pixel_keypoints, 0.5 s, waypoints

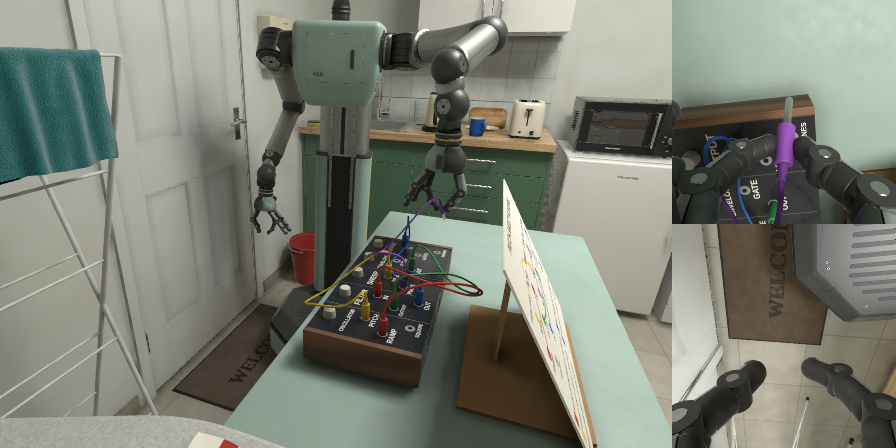R -300 25 1710, -9 96 26, 97 14 -18, 25, tips 0 -22 145, 23 102 129, 0 20 147, -23 102 129. L 256 -47 993, 1 92 38, 85 20 -49, 8, tips 0 14 144, 23 -79 145, 0 -12 147, -23 -81 143. Base. Camera 1281, 1 -93 -36

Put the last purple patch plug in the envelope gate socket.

R429465501422506501434508500t500500500i500500500m500500500r500500500 L591381487593459456583459444t500488495i500501501m500519492r500503501 B500500500
